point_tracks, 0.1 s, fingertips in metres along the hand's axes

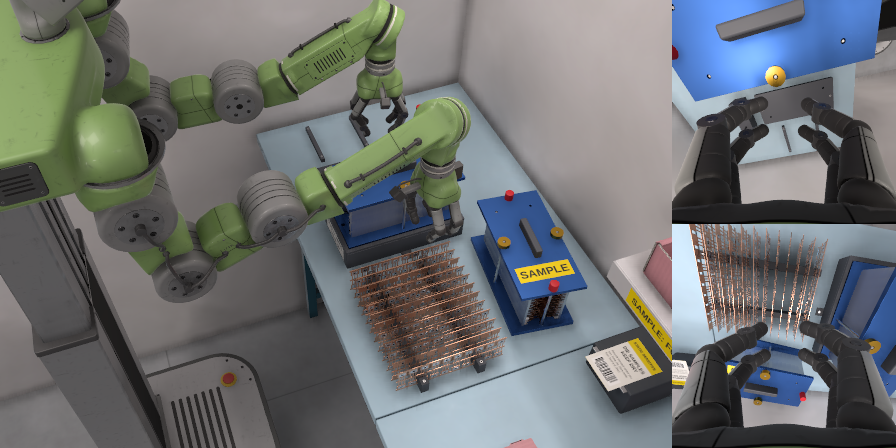R 179 -1 1368, 3 65 76, -48 -66 58, 34, tips 18 -25 146, 18 25 146, -18 25 146, -18 -25 146. L 90 -214 1559, 2 65 76, -100 7 -4, 36, tips 19 26 147, 18 -26 146, -18 -26 146, -18 26 147. Base. Camera 1278, -3 -65 -76
0: (434.9, 178.3, 1.277)
1: (438.4, 232.3, 1.353)
2: (422.3, 213.3, 1.384)
3 thumb: (0.018, -0.025, 0.146)
4 index: (0.018, 0.025, 0.146)
5 middle: (-0.018, 0.025, 0.146)
6 ring: (-0.018, -0.025, 0.146)
10: (378.6, 78.3, 1.468)
11: (364.2, 124.1, 1.558)
12: (390.2, 122.3, 1.560)
13 thumb: (0.019, 0.026, 0.147)
14 index: (0.018, -0.026, 0.146)
15 middle: (-0.018, -0.026, 0.146)
16 ring: (-0.018, 0.026, 0.147)
base: (0.000, 0.000, 0.000)

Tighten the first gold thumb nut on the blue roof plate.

0: (435.1, 178.1, 1.277)
1: (438.7, 232.2, 1.352)
2: (422.3, 213.2, 1.384)
6 ring: (-0.018, -0.024, 0.146)
10: (381.2, 88.3, 1.464)
11: (368.2, 136.6, 1.548)
12: (391.8, 129.2, 1.561)
15 middle: (-0.018, -0.025, 0.146)
